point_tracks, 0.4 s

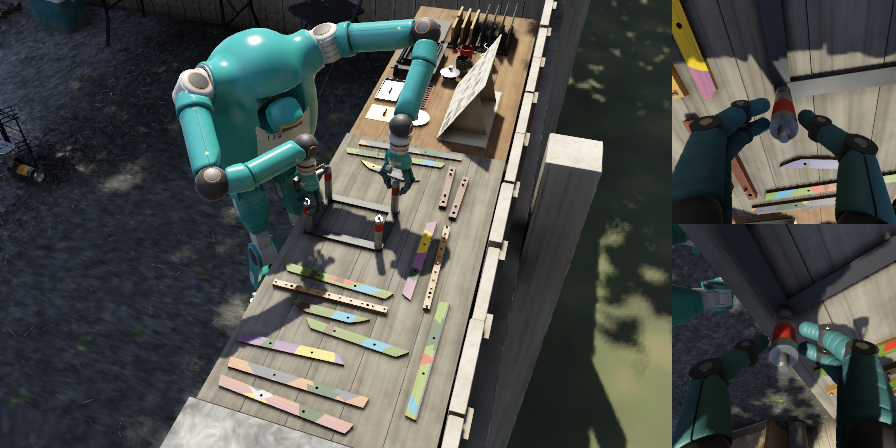R -91 -55 1956, -1 73 68, 66 51 -55, 31, tips 0 -25 145, 12 24 147, -12 23 146. L 195 -120 2011, -1 75 66, -85 -35 39, 28, tips 0 23 145, 12 -22 146, -12 -22 146. Base. Camera 2134, -2 -73 -69
0: (305.6, 175.9, 1.874)
1: (301.3, 201.6, 1.969)
2: (311.5, 209.6, 1.942)
3: (0.000, -0.025, 0.145)
4: (0.012, 0.024, 0.147)
5: (-0.012, 0.023, 0.146)
10: (397.5, 155.9, 1.931)
11: (388.3, 183.7, 2.020)
12: (401.4, 188.6, 2.001)
13: (0.000, 0.023, 0.145)
14: (0.012, -0.022, 0.146)
15: (-0.012, -0.022, 0.146)
base: (0.000, 0.000, 0.000)

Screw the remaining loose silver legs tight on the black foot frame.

0: (305.2, 176.0, 1.874)
1: (298.1, 205.7, 1.955)
2: (314.4, 205.8, 1.955)
4: (0.012, 0.024, 0.146)
10: (397.1, 156.1, 1.932)
11: (387.1, 187.4, 2.006)
12: (401.8, 185.1, 2.016)
13: (0.000, 0.025, 0.146)
14: (0.012, -0.023, 0.146)
15: (-0.012, -0.023, 0.147)
